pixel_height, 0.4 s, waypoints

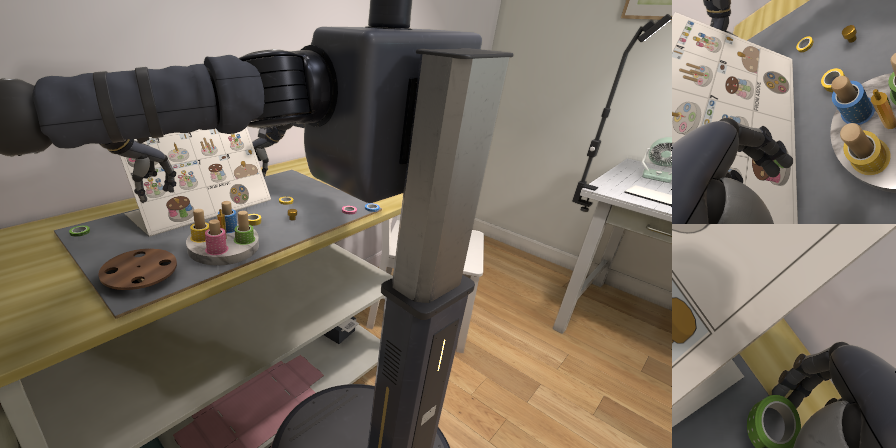R -258 500 1370, 0 100 0, -92 0 39, 41, tips 15 19 124, 24 75 125, 6 75 125, -9 40 60, -21 39 54. L -409 389 901, 0 100 0, -43 0 -90, 58, tips 15 -10 124, 24 -84 125, 7 -84 125, -10 -40 66, -21 -39 59. Base. Camera 550, 2 45 89, 100 -4 0

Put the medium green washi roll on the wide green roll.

R274167085500479500486t501508499i500497500m500497499r499502498l500501499 L156190162500500500501t500500500i500500500m500500500r500500500l500500500 B500500500
